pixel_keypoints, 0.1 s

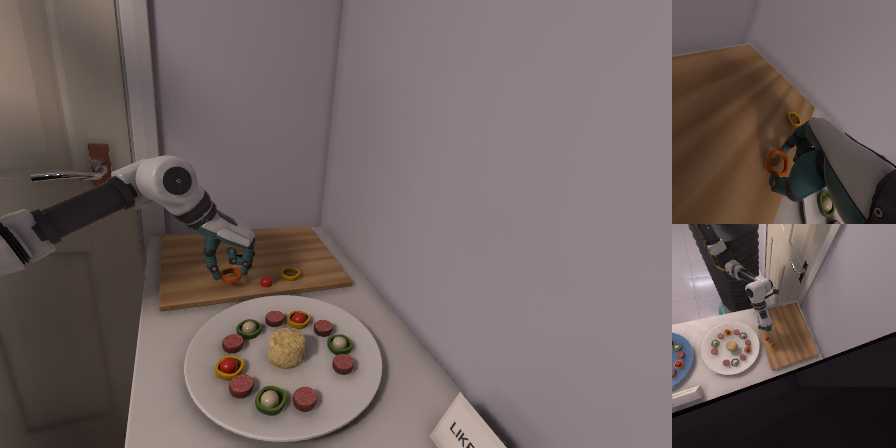R -205 92 720, -11 91 39, 87 -10 49, 23, tips 15 20 124, 15 72 125, 6 43 69, -10 40 62, -21 40 56. Base. Camera 432, 11 -91 -39

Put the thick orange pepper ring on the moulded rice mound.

R403468447395559455410556446t500505499i500496499m500500499r500501498l500500500 B500500500
